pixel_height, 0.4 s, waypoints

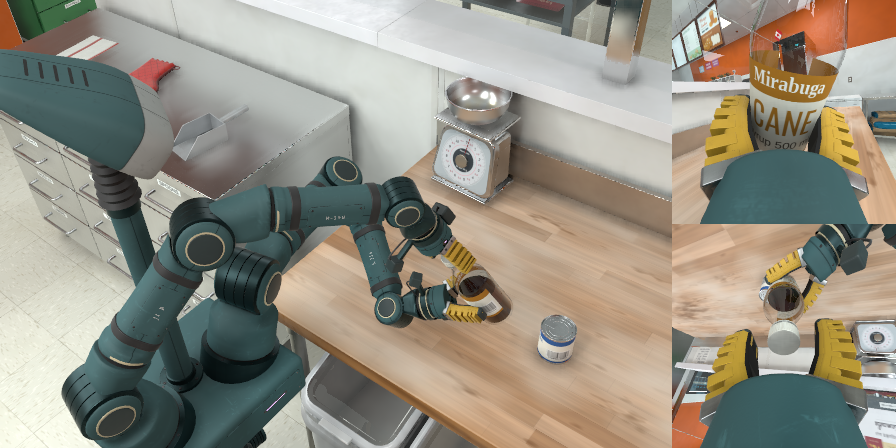R 142 977 1003, 47 87 18, -64 19 75, 60. L 208 1117 1032, 88 -43 -22, -11 25 -96, 62. Camera 1331, -5 66 75, 100 7 0

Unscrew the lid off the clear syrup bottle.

R448255355500500500440 L478293216500500500490
